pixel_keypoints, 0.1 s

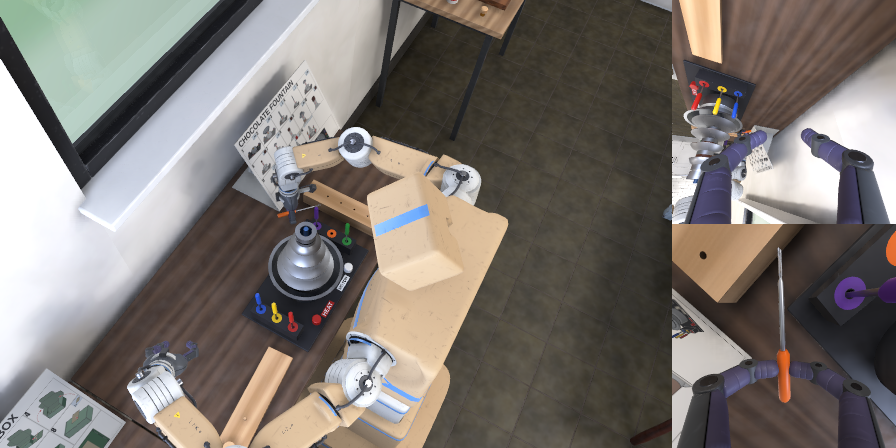R -150 -31 1845, -5 49 87, 26 85 -47, 8, tips 0 -13 129, 0 12 130. L -380 291 1361, -4 -17 98, -100 -1 -5, 39, tips 0 28 146, 0 -28 147. Base. Camera 1647, 5 -50 -87

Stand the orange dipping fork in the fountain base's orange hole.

R452449490452476489454483492t500504498i500494497 L329711500330679500352679500t500500500i500500500 B500500500
